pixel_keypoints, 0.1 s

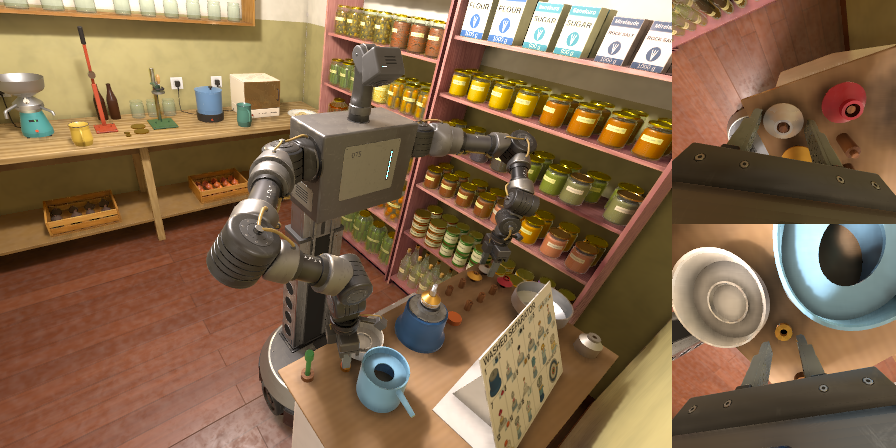R 21 339 896, 0 82 57, 19 56 -81, 35. L 566 163 1306, -10 83 55, 7 56 -83, 60. Base. Camera 1685, 11 -83 -55

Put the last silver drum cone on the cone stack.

R508649500 L660525500652573504644555497 B500500500
